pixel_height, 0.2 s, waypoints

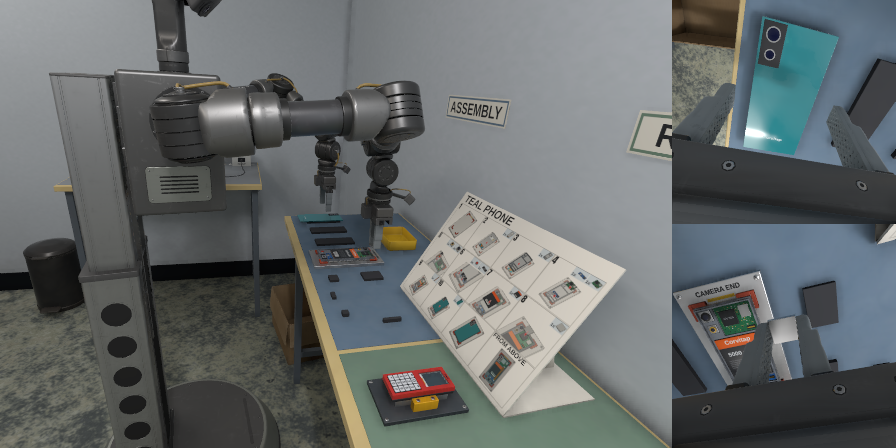R 134 414 963, 0 100 0, 23 0 -97, 25. L -16 436 1357, 0 100 -1, 26 -1 -97, 88. Base. Camera 500, 2 35 93, 100 -6 0

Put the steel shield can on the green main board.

R368237075500500500497 L324203064 B500500500
